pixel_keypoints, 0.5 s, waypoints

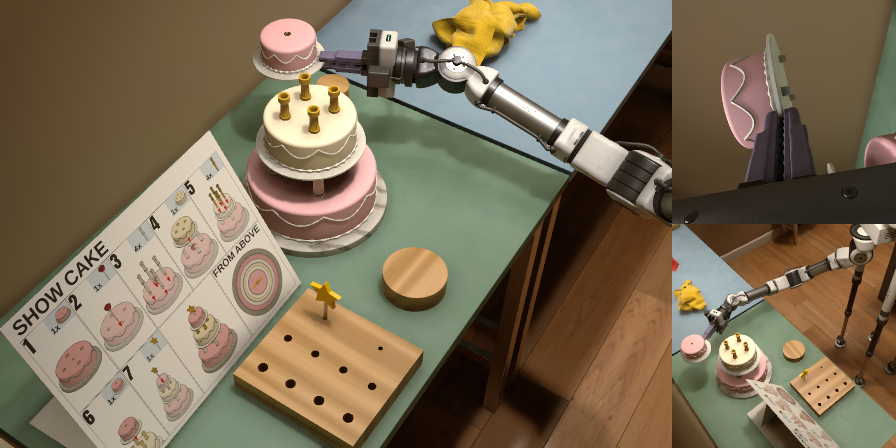R -16 -283 1620, -99 -10 11, 2 67 74, 3. Base. Camera 1199, -1 -67 -75

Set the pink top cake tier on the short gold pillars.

R571235453499216455500229453 B500500500
